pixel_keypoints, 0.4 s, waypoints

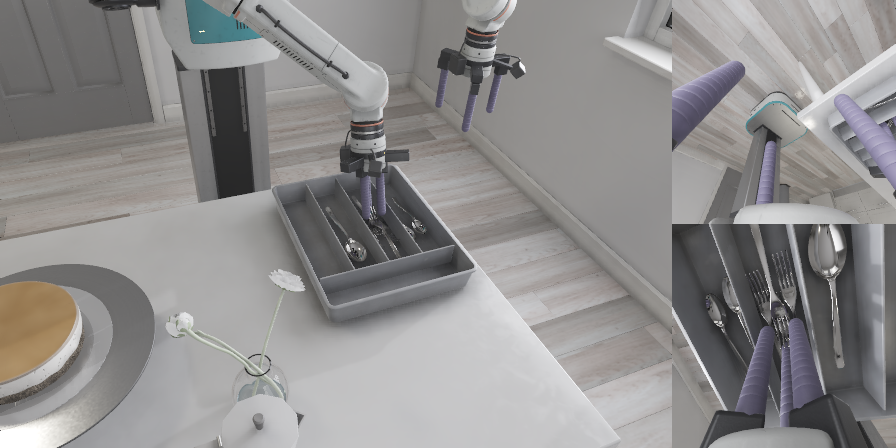R 74 -28 1068, 8 91 40, -62 36 -70, 22. L 288 -250 1167, -3 76 64, -16 63 -76, 116. Camera 704, 3 -76 -64

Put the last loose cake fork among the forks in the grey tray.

R531399506541476509528490502 L638255500628355498626311502
